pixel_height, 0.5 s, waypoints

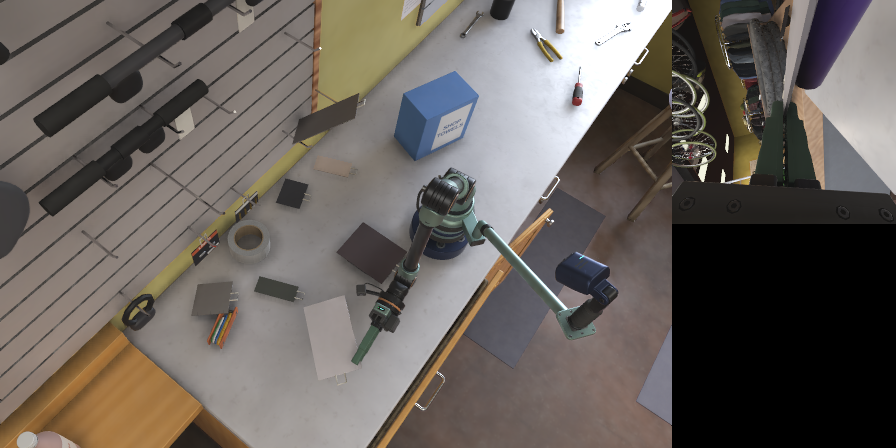R 127 1322 419, -51 23 -83, 29 95 9, 1. Camera 1448, 5 86 51, 100 -6 0

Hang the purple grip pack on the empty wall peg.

R343330244457522458499
